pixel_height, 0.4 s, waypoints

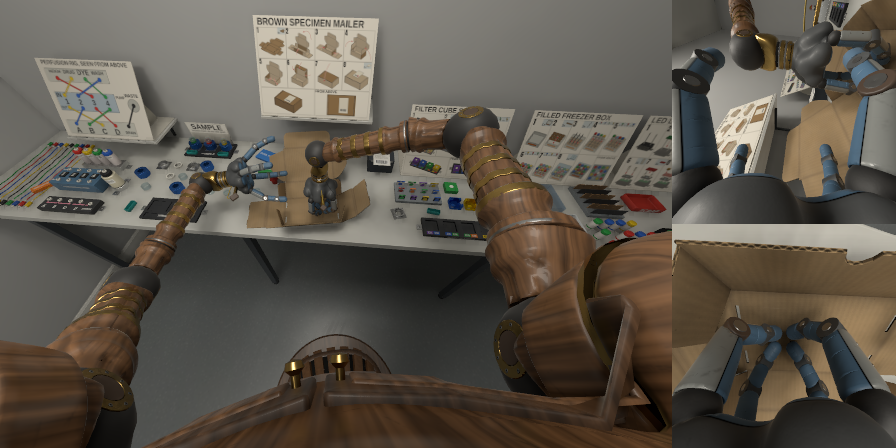R -56 745 586, 0 100 0, -80 0 60, 17, tips 0 -18 175, 19 -1 175, 0 19 175, -19 0 176. L -216 569 627, 98 -11 13, 18 64 -75, 195, tips 0 109 179, 109 0 178, 0 -110 179, -110 0 178. Base. Head -8 56. Camera 763, 0 83 56, 100 0 0

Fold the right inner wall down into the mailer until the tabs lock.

R322209009500501501512t500494503i505500502m500505502r494500503 L280168185t500501500i500500500m500500500r500500500 B500500500
